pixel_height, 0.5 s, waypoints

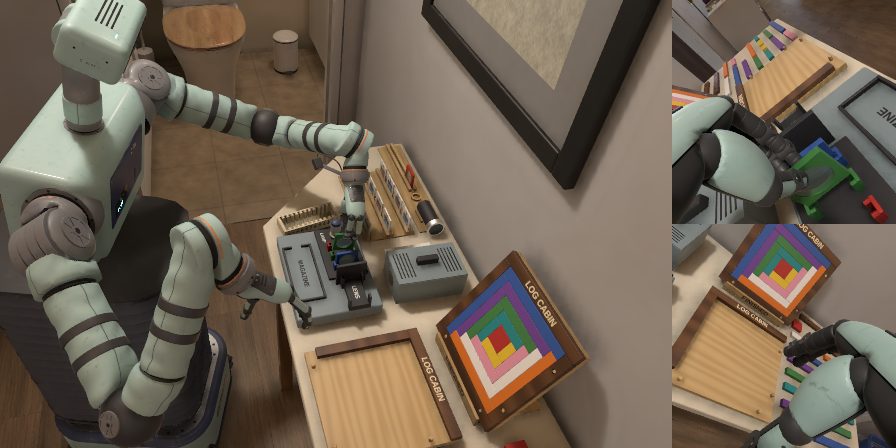R -65 754 537, 0 100 0, 100 0 -5, 81, tips 13 -10 103, 18 89 104, 3 90 105. L 65 892 867, -13 98 -12, -28 8 96, 2, tips 13 -32 104, 17 -45 105, 3 -47 104. Base. Camera 1013, 3 71 71, 100 -5 0

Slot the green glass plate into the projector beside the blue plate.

R274316259500500500500 L346234117500500500498t501492497i500507497m500503499 B500500500
